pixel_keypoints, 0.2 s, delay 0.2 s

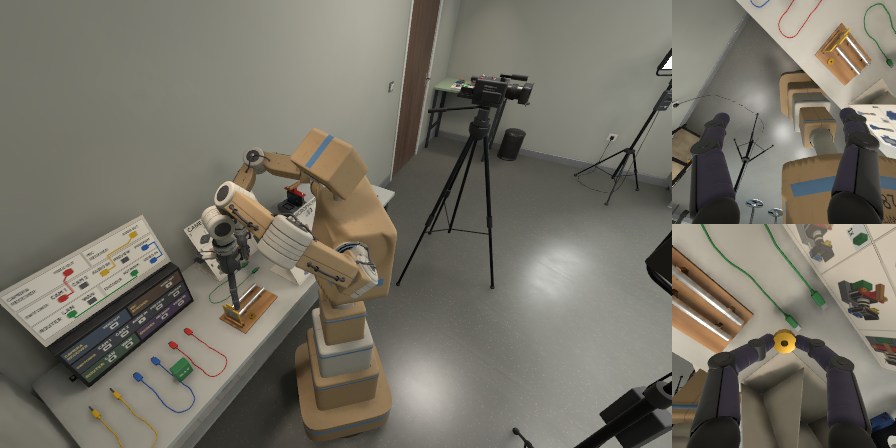R -421 147 1486, 0 78 63, -21 -62 76, 19, tips 0 -17 145, 0 18 146. L -289 179 929, 1 78 63, -21 -61 76, 126, tips 0 75 146, 0 -74 147. Base. Camera 2033, 0 -78 -63

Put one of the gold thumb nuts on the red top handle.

R405515502410547506410542498t500531483i500455469 L393544503403561503402616503 B468455416
